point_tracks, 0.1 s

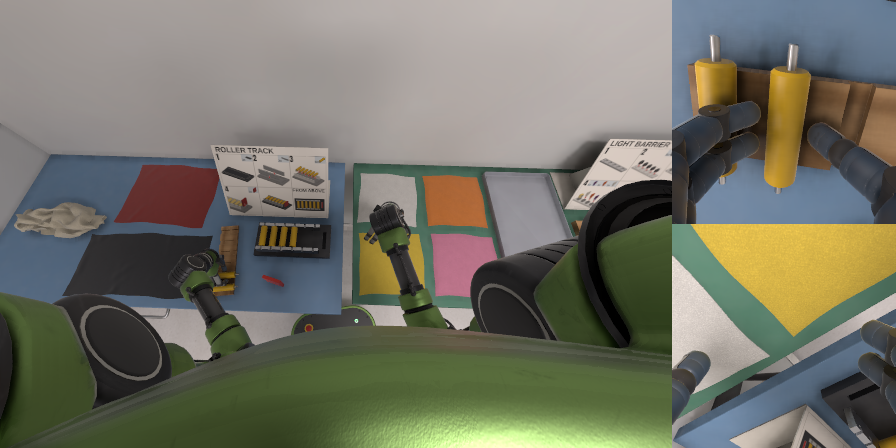R 151 11 912, -11 33 94, -55 77 -33, 99, tips 0 -59 145, 12 58 147, -12 57 146. L -423 189 936, 1 51 86, -9 -85 51, 31, tips 0 24 145, 12 -24 146, -12 -24 147. Base. Head -9 66. Camera 1764, 0 -41 -91
0: (386.4, 214.2, 0.800)
1: (384.2, 213.6, 0.932)
2: (368.1, 238.9, 0.893)
3: (0.000, -0.059, 0.145)
4: (0.012, 0.058, 0.147)
5: (-0.012, 0.057, 0.146)
10: (207.6, 261.4, 0.834)
11: (222.9, 267.2, 0.950)
12: (220.9, 280.3, 0.923)
13: (0.000, 0.024, 0.145)
14: (0.012, -0.024, 0.146)
15: (-0.012, -0.024, 0.147)
base: (0.000, 0.000, 0.000)
head: (-0.149, 1.149)

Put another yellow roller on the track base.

0: (386.4, 214.2, 0.800)
1: (384.3, 213.5, 0.932)
2: (368.1, 238.9, 0.893)
5: (-0.012, 0.058, 0.146)
10: (207.7, 261.4, 0.834)
11: (222.7, 268.3, 0.947)
12: (221.1, 279.1, 0.926)
13: (0.000, 0.020, 0.145)
14: (0.012, -0.019, 0.146)
15: (-0.012, -0.018, 0.146)
